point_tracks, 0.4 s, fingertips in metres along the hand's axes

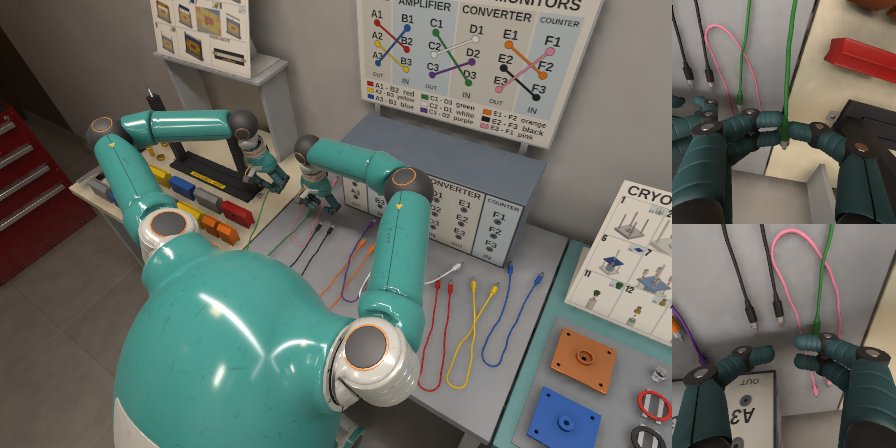R -41 -43 1143, 9 57 82, -83 -41 38, 18, tips 0 -18 130, 12 17 130, -12 18 131. L -180 -101 1142, 17 58 80, -92 -20 34, 4, tips 0 12 129, 12 -9 130, -12 -10 131. Base. Camera 868, -10 -67 -74
0: (314.7, 180.3, 1.044)
1: (326.0, 210.5, 1.135)
2: (314.9, 205.3, 1.150)
3 thumb: (0.000, -0.018, 0.130)
4 index: (0.012, 0.017, 0.130)
5 middle: (-0.012, 0.018, 0.131)
10: (257.9, 157.6, 1.046)
11: (268.1, 186.7, 1.146)
12: (275.3, 188.2, 1.138)
13 thumb: (0.000, 0.012, 0.129)
14 index: (0.012, -0.009, 0.130)
15 middle: (-0.012, -0.010, 0.131)
base: (0.000, 0.000, 0.000)

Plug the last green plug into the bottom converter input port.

0: (298.1, 175.6, 1.072)
1: (311.8, 205.7, 1.161)
2: (301.3, 200.8, 1.176)
3 thumb: (0.000, -0.018, 0.129)
5 middle: (-0.012, 0.018, 0.130)
10: (242.5, 162.4, 1.034)
11: (253.1, 191.4, 1.134)
12: (259.5, 192.4, 1.129)
13 thumb: (0.000, 0.000, 0.121)
14 index: (0.012, 0.001, 0.124)
15 middle: (-0.012, 0.002, 0.124)
